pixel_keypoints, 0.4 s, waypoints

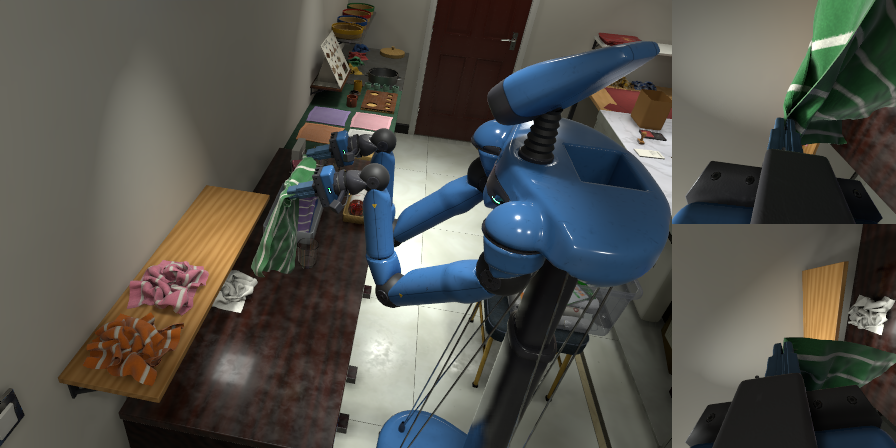R -74 -211 1540, -95 13 27, 27 77 57, 2. L -114 -84 1347, -95 14 29, 27 82 51, 3. Base. Camera 1247, 7 -82 -57

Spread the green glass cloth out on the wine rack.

R512384499474388498477401501 L499440500458454498456448501 B500500500
